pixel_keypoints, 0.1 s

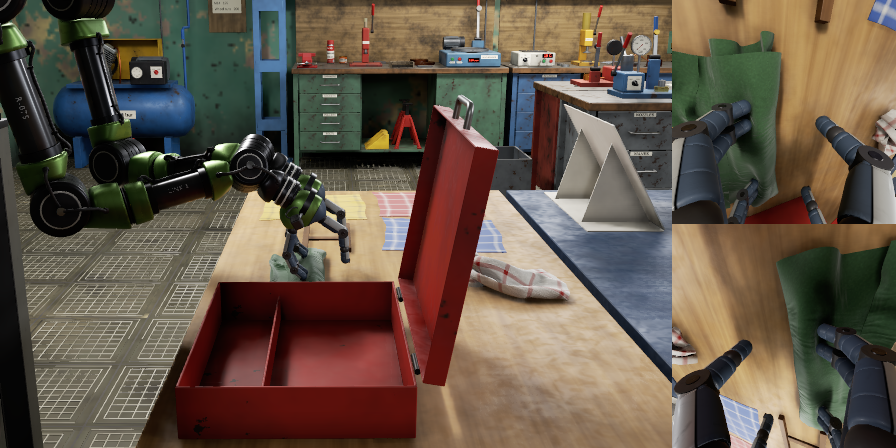R -26 78 1559, 35 91 24, -94 33 11, 72, tips 0 -45 145, 12 44 147, -12 44 147. L -29 40 1692, 35 91 24, 94 -33 -11, 71, tips 0 44 145, 12 -44 146, -12 -44 146. Base. Camera 545, 0 -96 -27

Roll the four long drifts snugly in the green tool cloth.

R470474499512546499472567499t500500500i500499500m500499500 L471449500511514500469537500t500500500i500499500m500500500 B500500500
